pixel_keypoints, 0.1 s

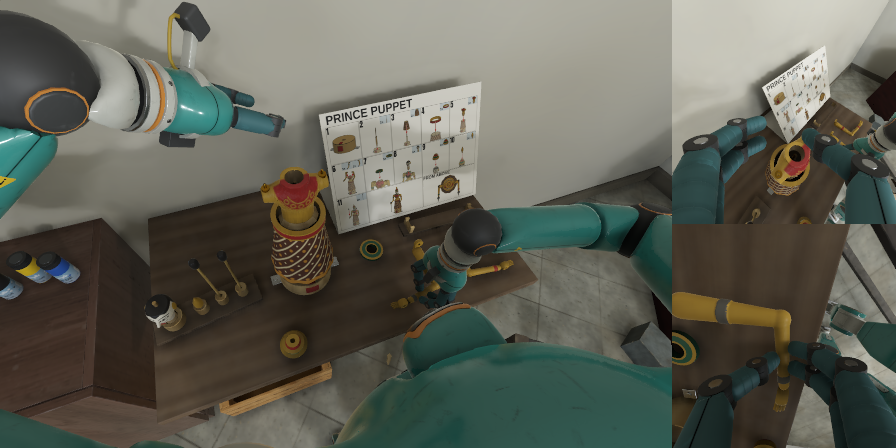R 189 145 689, -12 57 81, 52 73 -44, 7, tips 0 -13 145, 12 12 146, -12 11 147. L -100 -140 414, 41 -20 89, 86 41 -30, 36, tips 0 27 145, 12 -26 147, -12 -26 147. Base. Camera 709, 3 -57 -82

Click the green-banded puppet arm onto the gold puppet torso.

R618553470585588468591599475t500518491i500487494m500485493 L328349583430380540399359559t500500500i500500500m500500500 B500500500
